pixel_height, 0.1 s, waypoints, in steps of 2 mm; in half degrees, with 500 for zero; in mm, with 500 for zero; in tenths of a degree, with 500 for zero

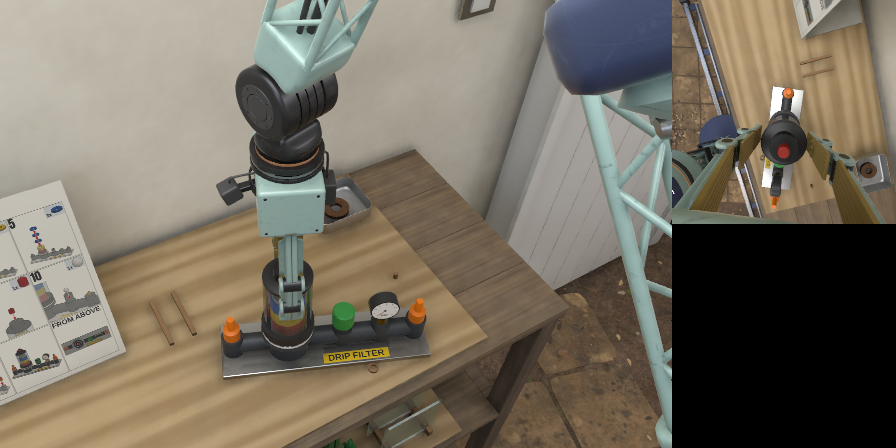R -31 774 597, 0 100 0, -14 0 99, 88. Base. Camera 1805, 4 73 68, 100 -5 0

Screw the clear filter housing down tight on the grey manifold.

R287280515500477500500 B500500500
